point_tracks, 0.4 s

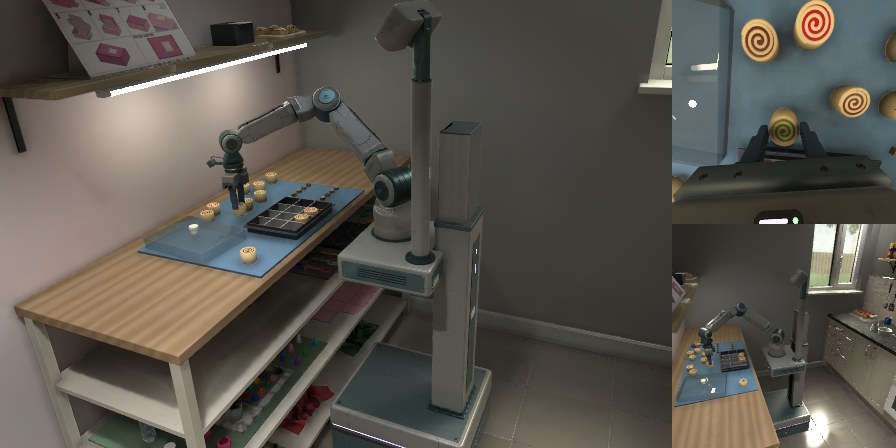R -344 -73 1950, 5 91 40, 27 -40 88, 44. Base. Camera 781, -6 -91 -40
0: (233.2, 169.9, 1.902)
1: (233.6, 205.7, 1.921)
2: (241.3, 199.0, 1.978)
base: (0.000, 0.000, 0.000)

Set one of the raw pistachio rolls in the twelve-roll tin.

0: (254.7, 161.4, 1.872)
1: (255.1, 197.7, 1.893)
2: (261.9, 191.4, 1.947)
